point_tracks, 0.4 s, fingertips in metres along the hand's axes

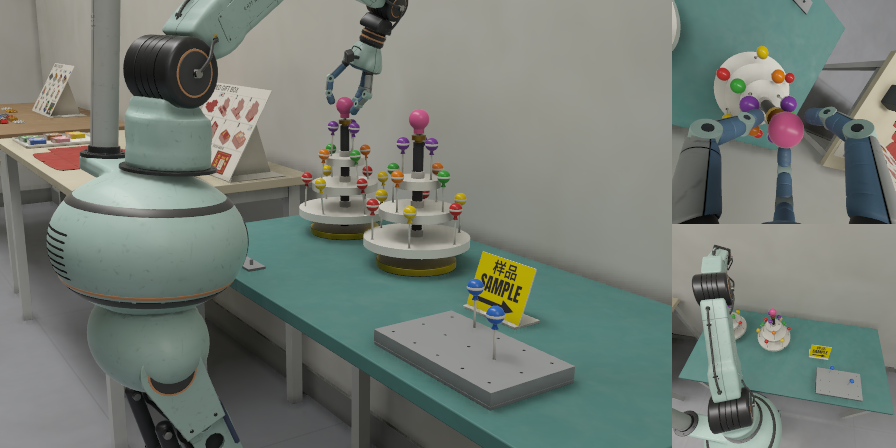R 25 -285 1900, -36 88 29, -51 -45 73, 53, tips 0 -34 146, 31 18 147, -30 18 147. Base. Camera 499, 0 -97 -24
0: (364.6, 55.3, 1.865)
1: (353.8, 108.3, 1.873)
2: (337.8, 97.8, 1.927)
3 thumb: (0.000, -0.034, 0.146)
4 index: (0.031, 0.018, 0.147)
5 middle: (-0.030, 0.018, 0.147)
base: (0.000, 0.000, 0.000)

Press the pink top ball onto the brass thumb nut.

0: (367.6, 39.6, 1.854)
1: (356.8, 93.1, 1.862)
2: (340.5, 82.8, 1.916)
3 thumb: (0.000, -0.035, 0.146)
4 index: (0.030, 0.017, 0.147)
